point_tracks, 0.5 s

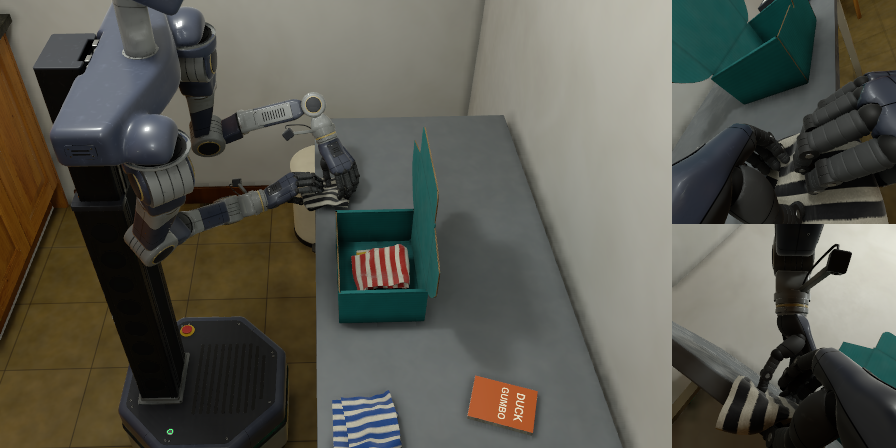R -66 -87 1872, 79 20 58, 51 -73 -44, 46, tips 15 17 124, 21 77 125, 4 80 125, -13 77 122, -28 80 109. L -3 -96 1876, 2 74 67, -56 -55 62, 46, tips 15 -16 124, 21 -77 125, 4 -77 125, -13 -78 122, -28 -80 109. Base. Camera 2044, 0 -72 -69
0: (274.0, 180.8, 1.803)
1: (304.9, 200.2, 1.887)
2: (316.9, 181.9, 1.858)
3: (0.015, 0.017, 0.124)
4: (0.021, 0.077, 0.125)
5: (0.004, 0.080, 0.125)
6: (-0.013, 0.077, 0.122)
7: (-0.028, 0.080, 0.109)
10: (333.0, 152.7, 1.795)
11: (327.2, 181.9, 1.896)
12: (340.8, 194.4, 1.855)
13: (0.015, -0.016, 0.124)
14: (0.021, -0.077, 0.125)
15: (0.004, -0.077, 0.125)
16: (-0.013, -0.078, 0.122)
17: (-0.028, -0.080, 0.109)
base: (0.000, 0.000, 0.000)

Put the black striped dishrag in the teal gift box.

0: (274.6, 179.7, 1.801)
1: (307.4, 196.3, 1.880)
2: (315.6, 183.8, 1.860)
3: (0.015, 0.027, 0.124)
4: (0.021, 0.063, 0.125)
5: (0.004, 0.066, 0.125)
6: (-0.013, 0.065, 0.122)
7: (-0.028, 0.065, 0.110)
10: (332.8, 153.5, 1.798)
11: (326.9, 182.6, 1.899)
12: (340.8, 195.3, 1.857)
13: (0.017, -0.015, 0.124)
